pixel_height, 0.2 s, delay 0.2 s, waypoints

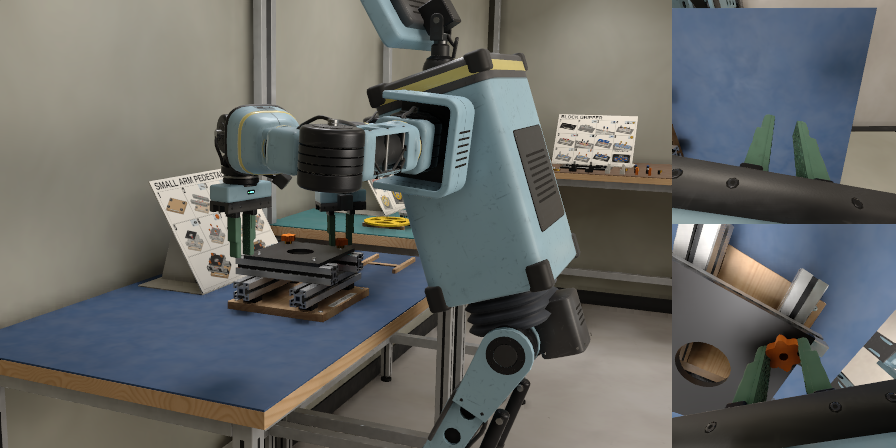R 14 384 1946, 1 100 0, 95 -1 30, 30. L -166 313 1491, 0 100 0, -62 0 -79, 22. Base. Camera 525, 0 17 98, 100 -1 0

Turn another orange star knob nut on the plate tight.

R340239141500499501513 L240249212500499500500
